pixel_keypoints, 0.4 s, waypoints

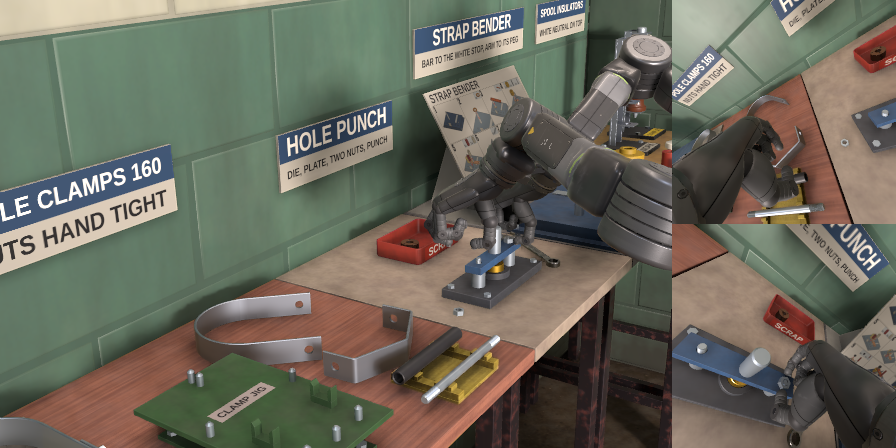R 321 37 1536, 5 94 33, -69 -21 69, 13, tips 17 27 107, 17 66 108, 7 43 70, -10 39 61, -22 40 55. L 189 40 1249, 4 94 33, 92 9 -38, 14, tips 18 -26 106, 17 -67 107, 6 -44 75, -10 -40 66, -21 -39 60. Base. Camera 606, -4 -94 -33

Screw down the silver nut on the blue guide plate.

R670436501679527508659528493t500500500i500500500m500500504r500500503l500500502 L624424500634540500612536500t500500499i500500500m500500500r500500500l500500500 B500500500
